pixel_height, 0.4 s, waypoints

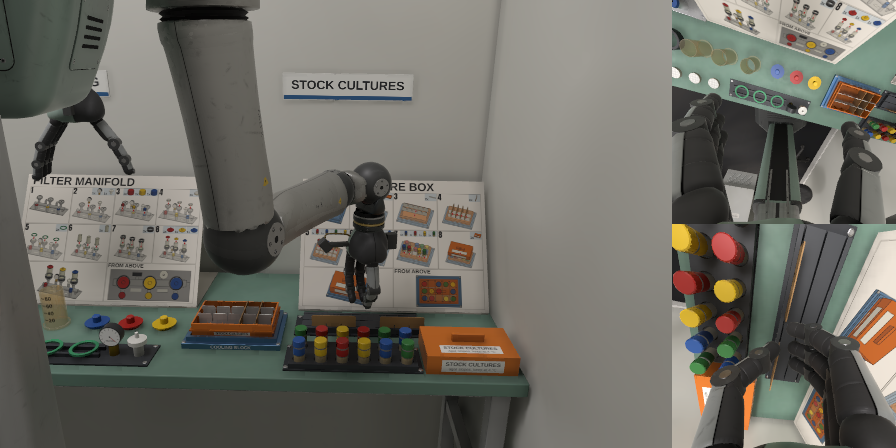R 64 445 883, -1 100 2, -26 -2 96, 8, tips 0 -13 145, 23 12 146, 0 12 146, -23 12 147. L -463 195 901, 0 100 0, 98 0 19, 126, tips 0 76 145, 23 -74 147, 0 -74 147, -23 -74 147. Base. Camera 529, 0 32 95, 100 -1 0

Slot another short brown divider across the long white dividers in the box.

R400300076497533499499t500500500i500500501m500500500r500500500 L085167334500500500500 B500500500
